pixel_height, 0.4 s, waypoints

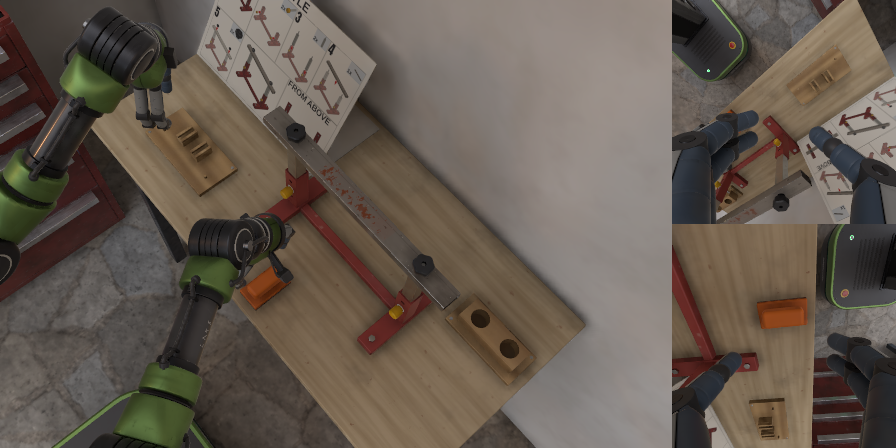R -91 1127 441, -7 99 7, -75 0 -66, 83, tips 0 -51 145, 12 50 147, -12 50 147. L -245 918 630, 0 100 0, 7 0 100, 49, tips 0 34 145, 12 -33 146, -12 -33 147. Base. Camera 1270, 4 91 42, 100 -4 0

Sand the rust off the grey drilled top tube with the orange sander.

R264281033501500500501t500500500i500500500m500500500 L161102352500500500501t500500500i500500500m500500500 B500500500
